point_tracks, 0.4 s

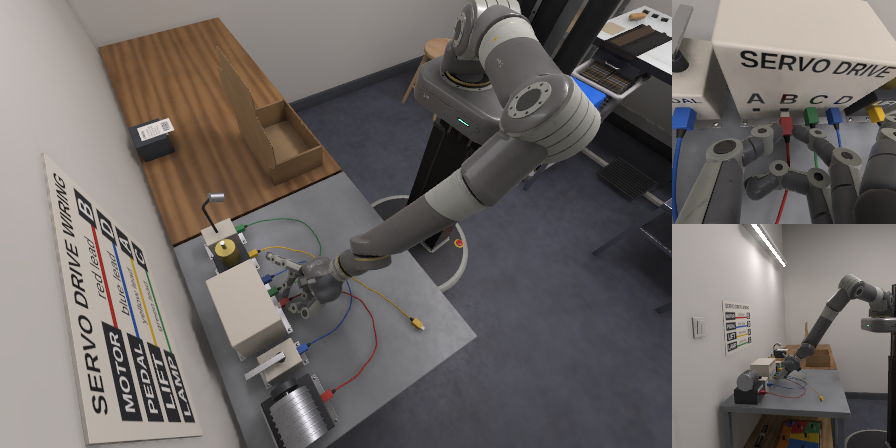R -120 201 838, -71 51 48, -39 -86 34, 11, tips 0 -13 175, 30 125 157, 0 21 178, -30 -25 119. Camera 1669, 1 -54 -84
0: (320.9, 279.7, 0.780)
1: (291.5, 304.6, 0.832)
2: (287.6, 293.6, 0.843)
3: (0.000, -0.013, 0.175)
4: (0.030, 0.125, 0.157)
5: (0.000, 0.021, 0.178)
6: (-0.030, -0.025, 0.119)

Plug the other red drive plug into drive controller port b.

0: (318.2, 282.6, 0.777)
1: (287.7, 304.5, 0.832)
2: (285.3, 297.3, 0.838)
3: (0.000, 0.004, 0.167)
4: (0.030, 0.128, 0.154)
5: (0.000, 0.000, 0.170)
